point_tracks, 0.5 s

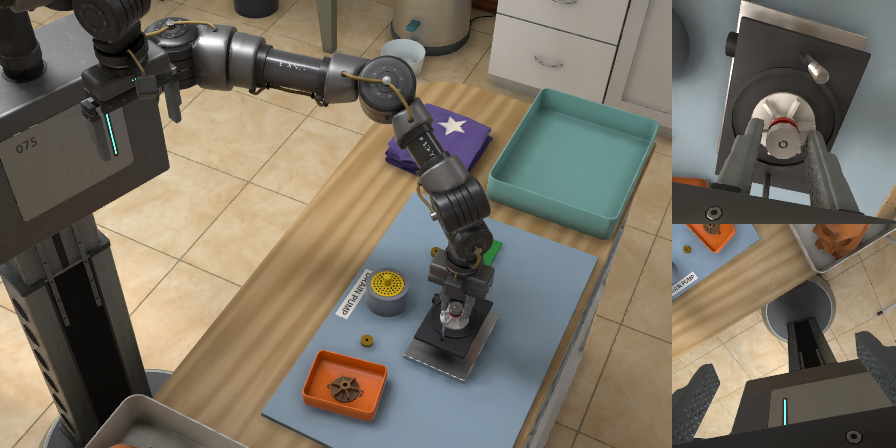R -279 -131 1254, 0 70 72, -73 50 -47, 110. L 231 160 1692, 1 70 72, 89 32 -32, 33. Base. Camera 2281, -1 -70 -72
0: (123.7, 60.7, 1.168)
1: (175.8, 110.6, 1.285)
2: (99.5, 151.4, 1.224)
10: (461.4, 264.8, 1.606)
11: (468.5, 311.1, 1.684)
12: (442.5, 301.5, 1.701)
base: (0.000, 0.000, 0.000)

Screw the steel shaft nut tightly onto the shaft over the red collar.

0: (123.4, 60.5, 1.168)
1: (175.6, 110.5, 1.285)
2: (99.2, 151.3, 1.224)
10: (461.3, 264.6, 1.606)
11: (464.5, 298.7, 1.705)
12: (445.8, 313.5, 1.680)
